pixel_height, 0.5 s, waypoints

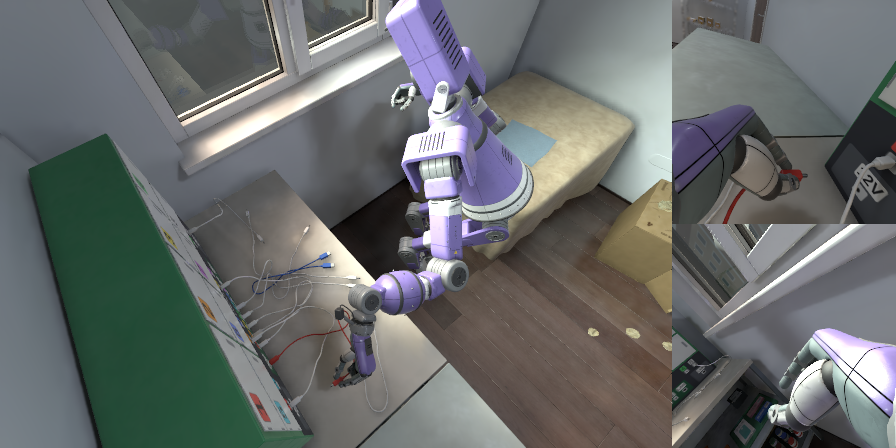R 196 879 1139, -48 36 -80, -86 0 51, 13, tips 15 27 124, 15 66 125, 6 44 74, -10 41 66. L -55 924 111, -63 65 -43, -57 -1 82, 1, tips 17 -33 125, 16 -55 126, 7 -45 63, -10 -43 55. Base. Camera 1006, -6 84 54, 100 7 0

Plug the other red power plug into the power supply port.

R397106127500500500499t500500499i500500500m500499500r500500500 L311395048499490500499t501482494i503517494m500500500r500500500 B500500500
